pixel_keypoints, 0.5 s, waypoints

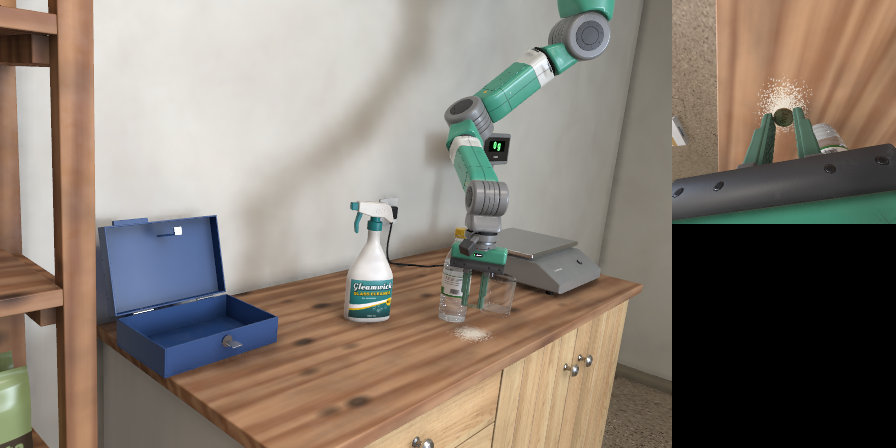R 293 164 1235, -8 98 20, -94 -14 31, 22. Base. Camera 470, 7 -98 -20

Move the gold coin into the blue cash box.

R644526454645612458628609452 B500500500
